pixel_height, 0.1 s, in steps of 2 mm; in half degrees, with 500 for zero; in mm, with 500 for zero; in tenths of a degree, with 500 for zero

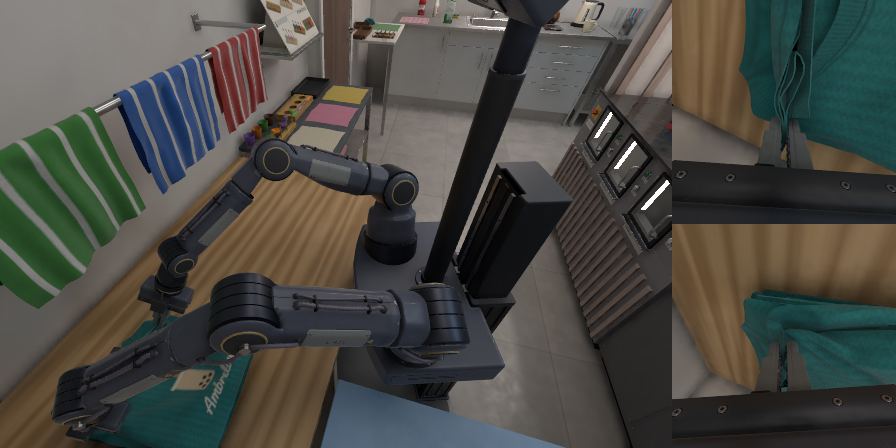R -457 738 404, -42 87 -25, 91 40 -13, 6. L -489 738 179, -40 91 6, 91 41 -13, 5. Base. Camera 1650, 0 69 72, 100 0 0

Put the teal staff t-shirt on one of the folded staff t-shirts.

R156321450500500499495 L095420450499500499495
